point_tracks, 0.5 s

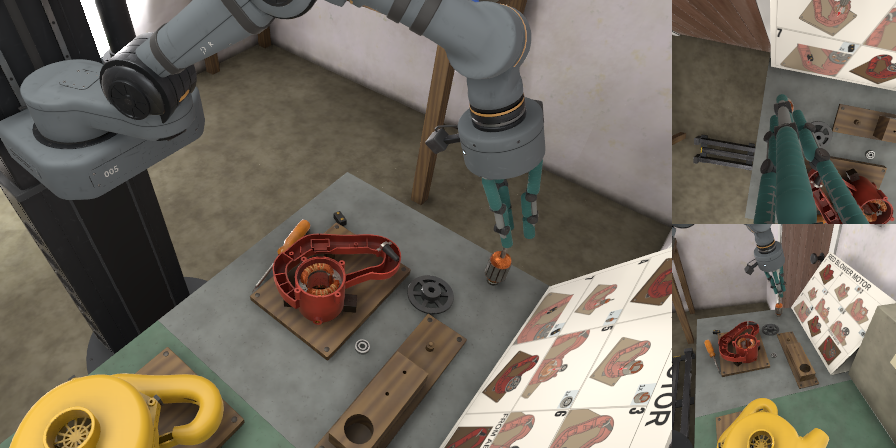R 263 9 739, 32 71 63, 21 59 -78, 24. Camera 670, 2 -68 -73
0: (504.6, 165.5, 0.663)
1: (506.3, 220.2, 0.756)
2: (520.9, 238.4, 0.722)

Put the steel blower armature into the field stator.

0: (501.2, 175.9, 0.677)
1: (503.3, 228.3, 0.770)
2: (517.5, 246.6, 0.735)
